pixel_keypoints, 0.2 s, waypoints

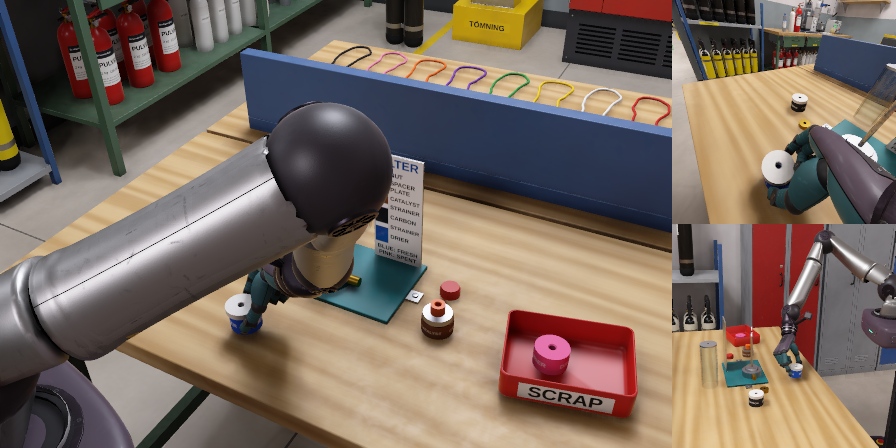R -133 129 1068, -45 75 49, -9 -58 81, 27, tips 15 17 125, 15 74 126, 6 43 70, -10 41 62, -21 39 56. Base. Camera 762, -5 -81 -59

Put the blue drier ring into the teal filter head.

R452491471415589482418568472t501509499i501491499m500500497r500500497l500500498 B500500500
